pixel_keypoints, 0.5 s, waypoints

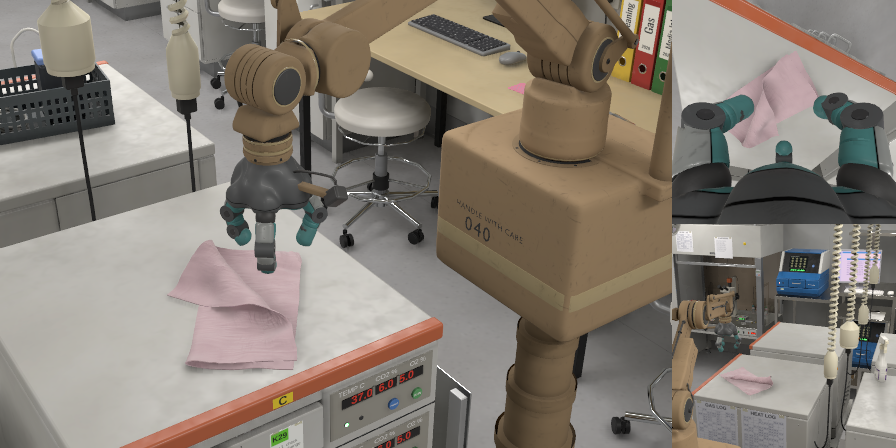R -82 22 1225, 0 87 49, -89 22 -39, 69, tips 0 -45 120, 39 22 119, -39 23 120. Camera 1957, 0 -87 -49

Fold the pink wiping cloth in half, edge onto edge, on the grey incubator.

R421427509449546503400564509t500511497i487492496m514492495
